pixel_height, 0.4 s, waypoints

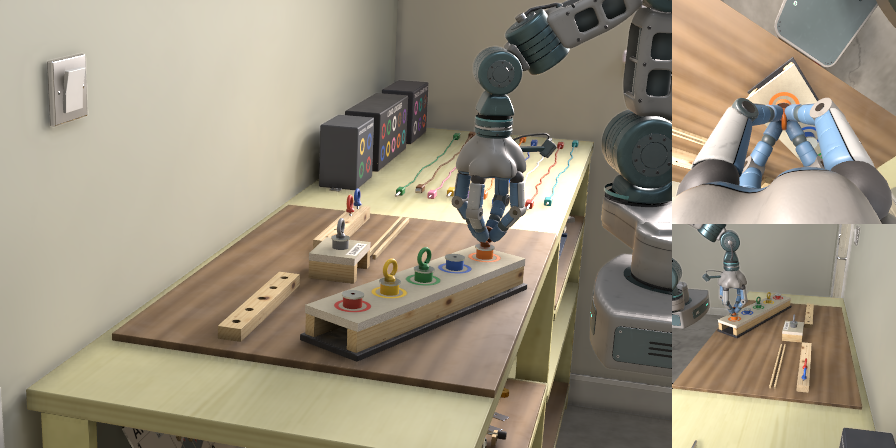R 260 498 1699, 0 100 0, -54 0 -84, 9, tips 0 -14 156, 14 0 157, 0 15 156, -14 0 156. Base. Camera 614, 1 28 96, 100 -3 0

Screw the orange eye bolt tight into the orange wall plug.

R485229116501604500491t500513493i479500487m500481488r518500489 B500500500
